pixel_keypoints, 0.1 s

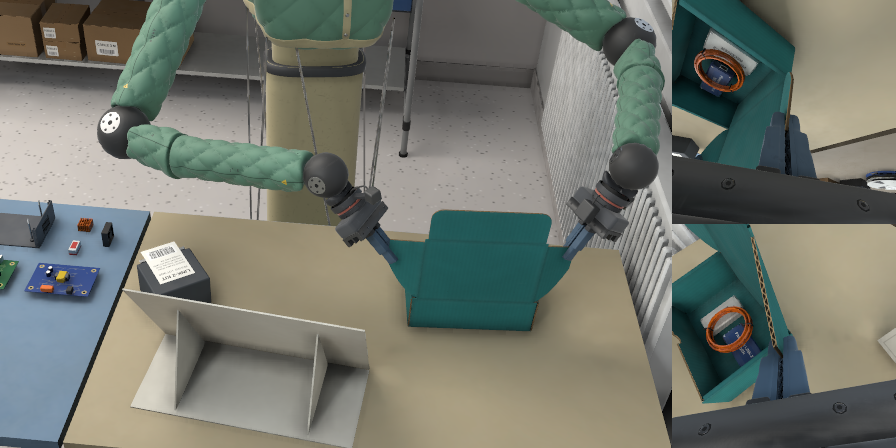R 111 63 1716, 63 76 19, -47 56 -68, 2. L 455 56 1698, -49 78 38, 44 60 -67, 2. Base. Camera 2147, 4 -78 -63

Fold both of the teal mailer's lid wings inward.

R524468510560539503556544506 L759460508729541505723534503 B500500500
